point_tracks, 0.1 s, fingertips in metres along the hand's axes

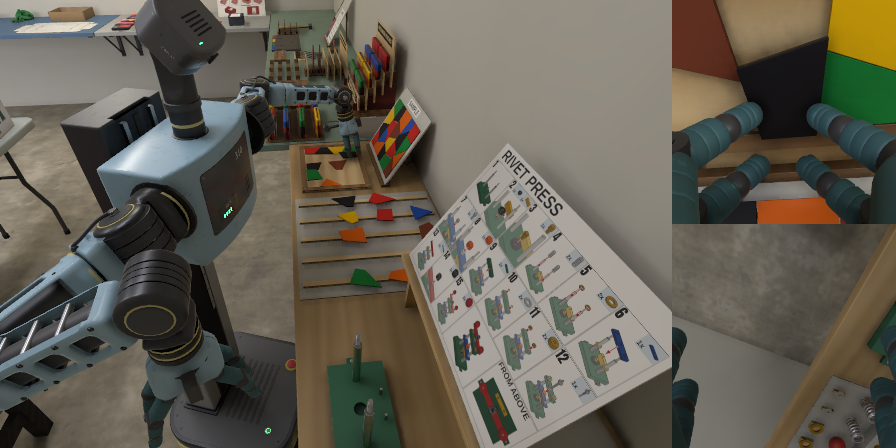R -181 241 525, 0 78 63, 87 -31 39, 112, tips 19 -66 131, 19 66 131, -19 66 131, -19 -66 131. L 70 -280 1473, 24 75 61, 0 -63 77, 25, tips 18 21 131, 19 -21 131, -19 -17 130, -19 16 130. Base. Camera 747, 0 -78 -63
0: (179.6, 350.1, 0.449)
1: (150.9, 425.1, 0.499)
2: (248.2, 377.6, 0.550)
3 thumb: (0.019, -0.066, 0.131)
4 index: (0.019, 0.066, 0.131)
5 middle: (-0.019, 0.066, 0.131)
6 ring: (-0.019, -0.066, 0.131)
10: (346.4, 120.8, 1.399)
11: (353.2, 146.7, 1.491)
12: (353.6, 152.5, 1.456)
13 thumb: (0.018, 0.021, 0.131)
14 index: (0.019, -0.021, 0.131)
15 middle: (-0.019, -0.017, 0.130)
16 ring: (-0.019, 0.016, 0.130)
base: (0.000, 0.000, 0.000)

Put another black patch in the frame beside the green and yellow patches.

0: (179.7, 350.0, 0.449)
1: (150.9, 425.0, 0.499)
2: (248.2, 377.5, 0.550)
10: (346.0, 121.2, 1.400)
11: (352.9, 148.0, 1.486)
12: (353.1, 151.9, 1.462)
13 thumb: (0.018, 0.018, 0.130)
14 index: (0.019, -0.014, 0.130)
15 middle: (-0.019, -0.016, 0.129)
16 ring: (-0.019, 0.016, 0.129)
